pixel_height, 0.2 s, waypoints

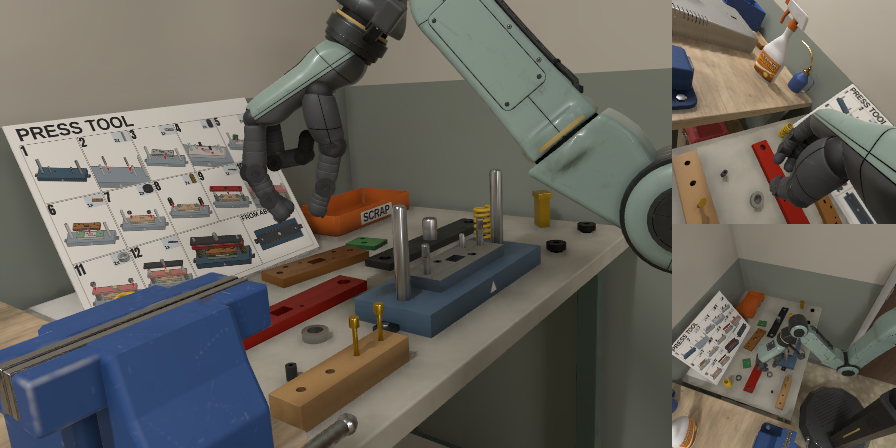R -49 134 645, 1 100 1, -99 1 15, 18, tips 19 38 149, 31 75 150, 8 75 150, -13 49 79. Base. Camera 306, -2 24 97, 100 8 0

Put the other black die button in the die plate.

R286214166499481500500t500500500i500499500m500500500r500499499 B500500500
